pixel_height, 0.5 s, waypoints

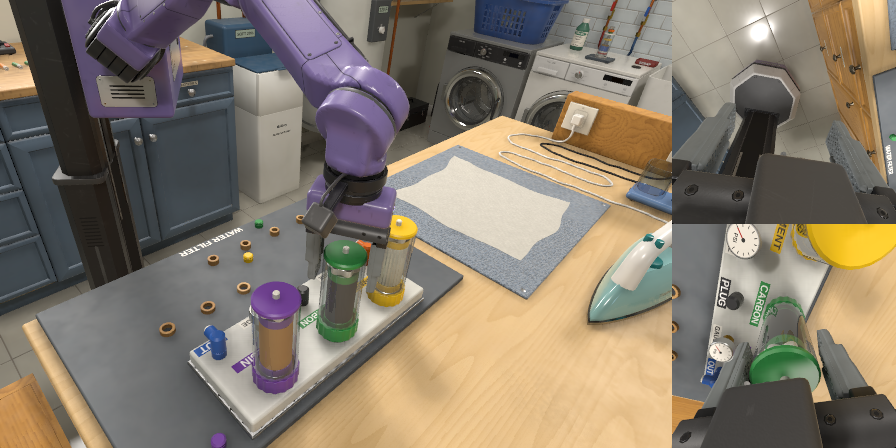R 40 359 419, 0 100 0, 97 0 -24, 66. L -61 262 1052, 0 100 0, 22 0 -98, 94. Base. Camera 509, 5 56 83, 100 -8 0

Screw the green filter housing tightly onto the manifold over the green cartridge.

R342271150500504500484 L300061247
